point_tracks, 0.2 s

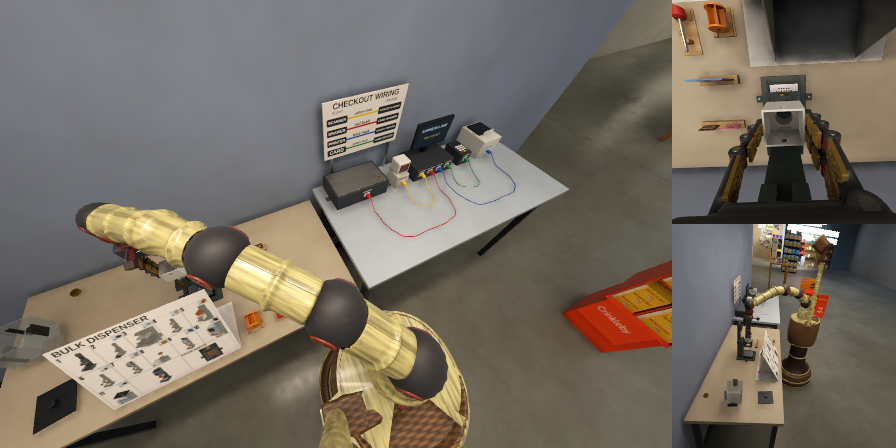R -584 147 782, 0 58 82, -90 35 -25, 59. Base. Camera 1716, 1 -58 -81
0: (143.7, 248.4, 0.684)
1: (179.7, 260.6, 0.792)
2: (155.2, 269.6, 0.772)
base: (0.000, 0.000, 0.000)

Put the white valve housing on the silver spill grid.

0: (144.1, 248.4, 0.685)
1: (178.7, 261.0, 0.792)
2: (157.0, 269.0, 0.775)
